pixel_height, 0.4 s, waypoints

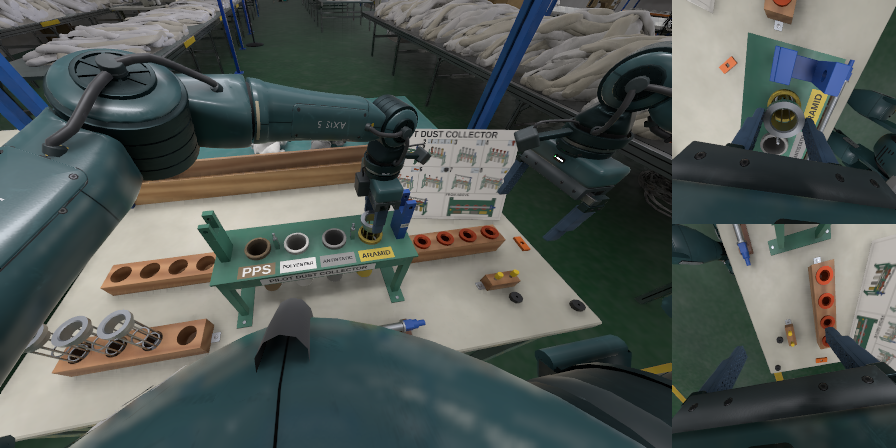R 351 288 294, 0 100 -1, -16 1 99, 110. L 82 358 340, 0 100 0, 16 0 -99, 54. Base. Head -10 48. Camera 617, 0 75 67, 100 0 0

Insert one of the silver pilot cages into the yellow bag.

R527208329 L370228221500500500495
